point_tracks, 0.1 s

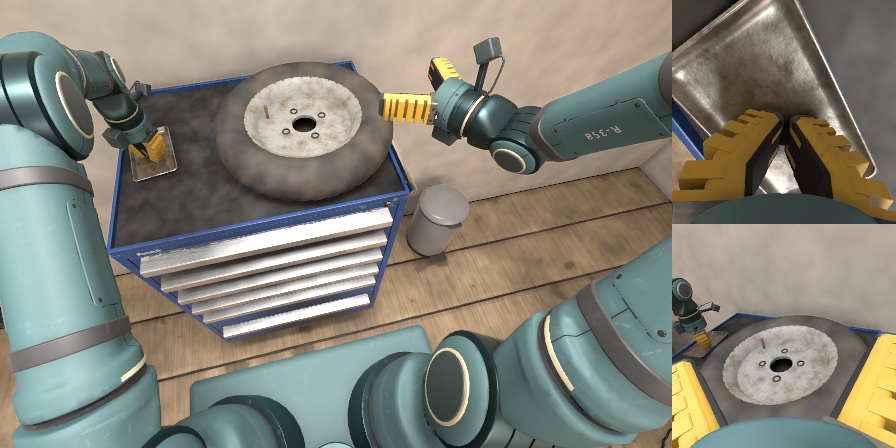R 111 -219 519, -71 -56 42, 70 -60 38, 87. L -418 -162 747, -1 49 87, 96 26 -13, 3. Camera 574, 0 -51 -86
0: (473.5, 115.7, 0.468)
1: (383.5, 98.4, 0.498)
2: (426.1, 68.4, 0.539)
10: (119.9, 109.5, 0.642)
11: (154.1, 152.5, 0.745)
12: (145.0, 150.1, 0.748)

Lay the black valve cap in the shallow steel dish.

0: (473.5, 115.6, 0.468)
1: (383.5, 98.2, 0.498)
2: (426.0, 68.3, 0.539)
10: (120.2, 110.0, 0.643)
11: (157.7, 153.7, 0.745)
12: (141.7, 149.5, 0.750)
